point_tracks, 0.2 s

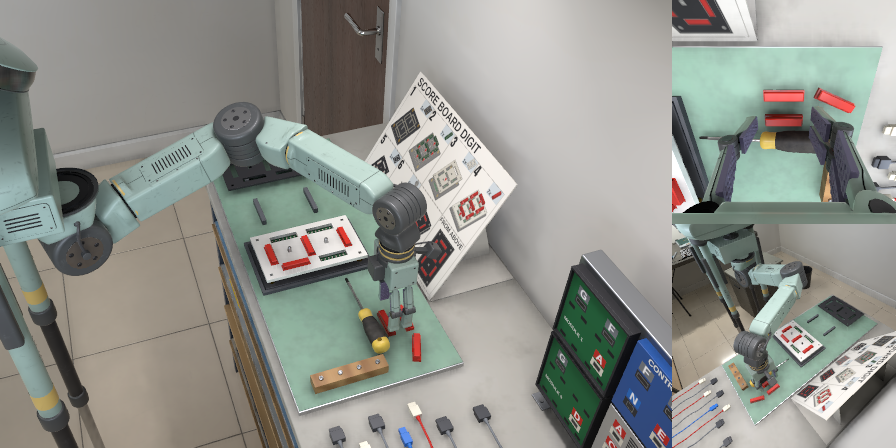R 105 156 1393, 0 74 67, 33 63 -70, 66. Base. Camera 1115, 0 -74 -67
0: (394.5, 260.9, 1.313)
1: (382.3, 289.9, 1.423)
2: (400.0, 322.5, 1.363)
base: (0.000, 0.000, 0.000)

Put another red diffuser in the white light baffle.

0: (393.7, 267.5, 1.325)
1: (381.6, 295.7, 1.436)
2: (399.2, 328.4, 1.376)
